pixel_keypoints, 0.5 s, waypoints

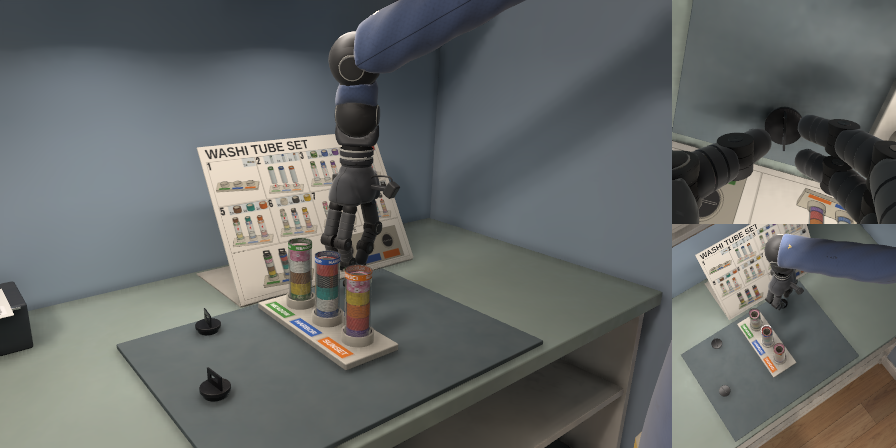R 34 63 1066, -1 96 29, -63 22 -75, 20, tips 0 -22 177, 15 20 178, -15 20 178. Base. Camera 442, 1 -96 -29

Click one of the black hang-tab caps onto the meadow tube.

R519473506521562502513568512t500507500i500493500m500493500 B500500500
